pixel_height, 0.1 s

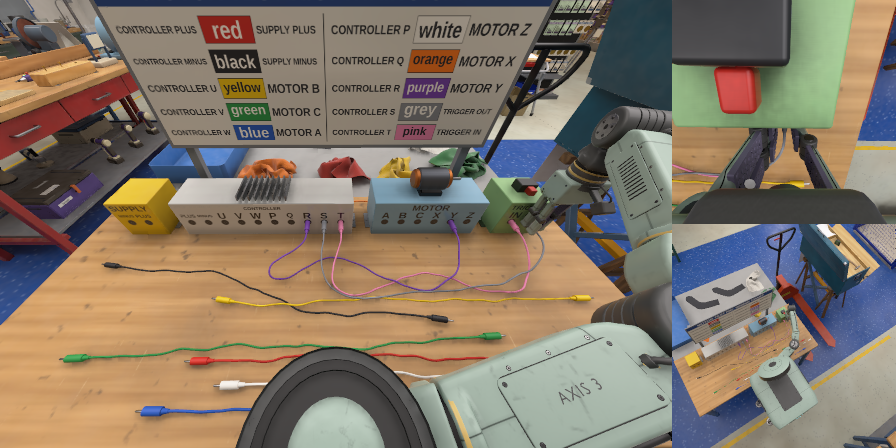R 511 413 394, 0 100 4, 100 0 1, 17. Base. Head 0 46. Camera 478, 0 72 69, 100 0 0

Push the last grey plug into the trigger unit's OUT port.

R536224065500500500511 B500500500 E501500
